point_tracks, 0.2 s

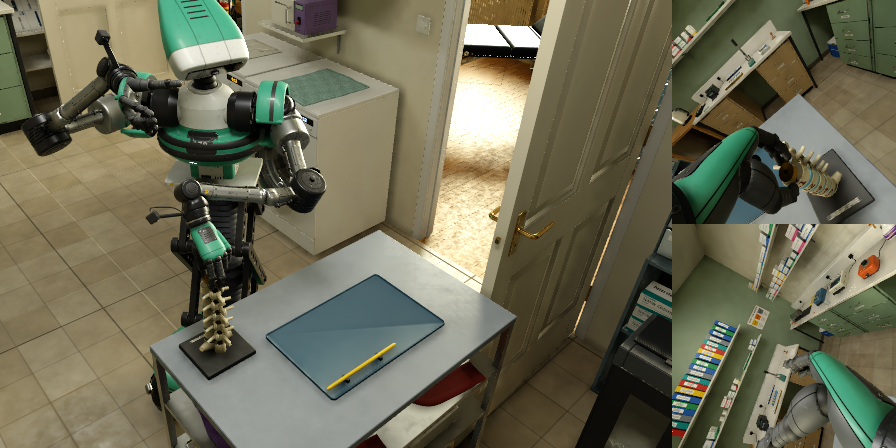R -358 -259 1226, 94 14 -30, -30 71 -64, 96, tips 15 -12 123, 21 106 124, 4 106 125, -13 107 122, -28 104 102. L -313 135 1462, -5 82 57, -63 -46 62, 33, tips 16 -23 124, 24 -70 125, 6 -70 125, -10 -40 66, -21 -39 60. Base. Camera 1190, 5 -83 -56
0: (114.1, 94.3, 1.262)
1: (175.6, 82.8, 1.263)
2: (148.1, 114.9, 1.189)
3: (0.015, -0.012, 0.123)
4: (0.021, 0.106, 0.124)
5: (0.004, 0.106, 0.125)
6: (-0.013, 0.107, 0.122)
7: (-0.028, 0.104, 0.102)
10: (204.7, 238.3, 1.394)
11: (203.1, 271.9, 1.479)
12: (213.8, 283.1, 1.446)
13: (0.016, -0.023, 0.124)
14: (0.024, -0.070, 0.125)
15: (0.006, -0.070, 0.125)
16: (-0.010, -0.040, 0.066)
17: (-0.021, -0.039, 0.060)
base: (0.000, 0.000, 0.000)

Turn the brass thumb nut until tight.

0: (114.0, 94.3, 1.262)
1: (175.5, 82.8, 1.263)
2: (148.0, 114.9, 1.189)
10: (204.5, 238.3, 1.394)
11: (203.6, 272.6, 1.477)
12: (213.0, 282.4, 1.448)
13: (0.015, -0.028, 0.124)
14: (0.024, -0.065, 0.125)
15: (0.006, -0.066, 0.126)
16: (-0.010, -0.041, 0.066)
